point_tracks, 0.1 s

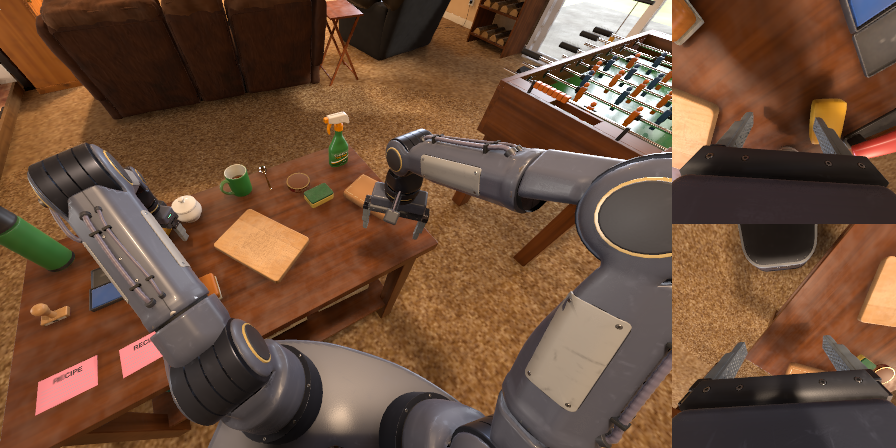R 131 9 653, 0 60 80, -96 -23 17, 110. L -518 33 846, 0 59 81, -99 -13 10, 87. Camera 766, 0 -59 -80
0: (399.1, 192.6, 0.556)
1: (416.9, 233.1, 0.642)
2: (363.2, 220.7, 0.664)
10: (147.4, 209.2, 0.749)
11: (153.0, 231.2, 0.851)
12: (184.9, 235.8, 0.841)

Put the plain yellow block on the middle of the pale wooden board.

0: (399.0, 192.6, 0.557)
1: (416.8, 233.0, 0.642)
2: (363.1, 220.7, 0.664)
10: (136.7, 204.8, 0.755)
11: (143.1, 228.0, 0.855)
12: (175.6, 231.0, 0.848)
